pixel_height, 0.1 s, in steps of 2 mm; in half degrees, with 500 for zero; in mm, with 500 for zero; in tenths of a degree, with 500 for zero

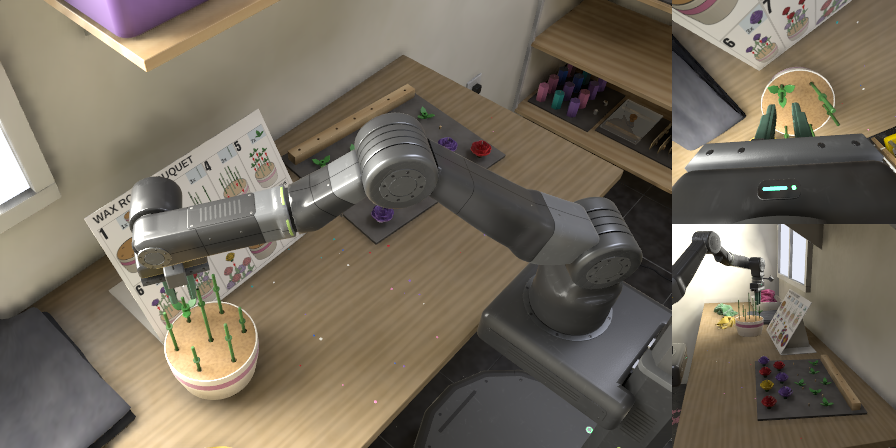R -272 974 682, 0 100 0, 95 0 30, 22. Base. Camera 1988, 0 76 65, 100 0 0

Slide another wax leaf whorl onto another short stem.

R187274511500500500500 B500500500
